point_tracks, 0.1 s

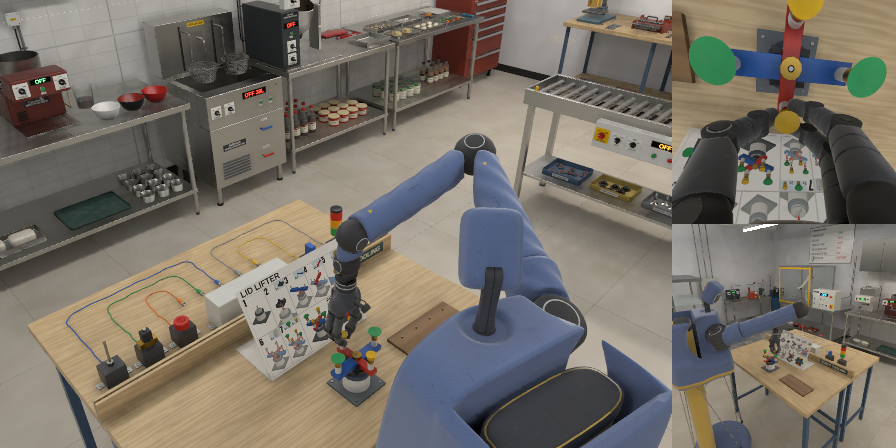R 22 334 1749, -3 87 50, -68 35 -65, 7, tips 0 -17 176, 15 14 179, -15 12 178. Base. Camera 1372, -1 -85 -53
0: (344.0, 302.6, 1.690)
1: (345.6, 332.6, 1.758)
2: (339.4, 336.9, 1.740)
3: (0.000, -0.017, 0.176)
4: (0.015, 0.014, 0.179)
5: (-0.015, 0.012, 0.178)
base: (0.000, 0.000, 0.000)

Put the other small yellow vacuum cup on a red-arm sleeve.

0: (344.1, 301.7, 1.688)
1: (346.5, 331.1, 1.759)
2: (338.5, 336.7, 1.736)
3: (0.000, -0.023, 0.176)
4: (0.015, 0.021, 0.178)
5: (-0.015, 0.019, 0.178)
